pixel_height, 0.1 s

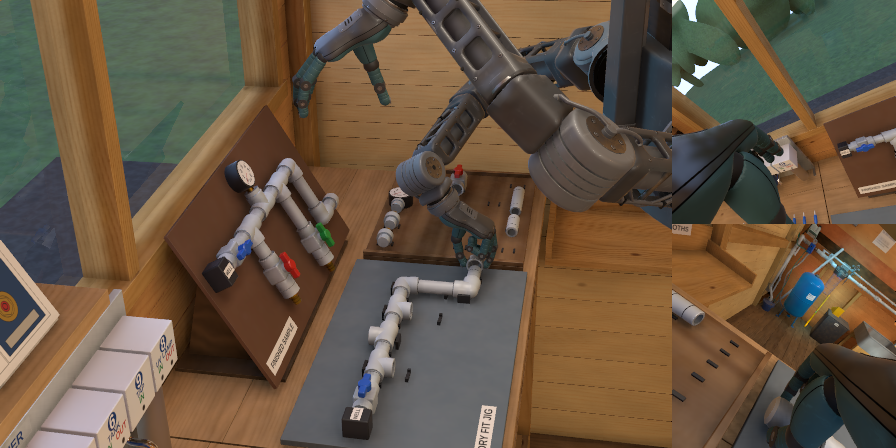R 224 1065 1796, 0 100 0, 98 0 -22, 16, tips 15 25 124, 15 69 125, 7 45 63, -10 43 56. L -16 554 1399, 0 100 0, 100 0 10, 96, tips 15 12 123, 21 -106 124, 4 -106 125, -13 -107 122. Base. Camera 1107, -2 47 88, 100 5 0

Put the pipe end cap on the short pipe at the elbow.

R474262039500500500485t501516496i502484496m500500500r500499501 B500500500
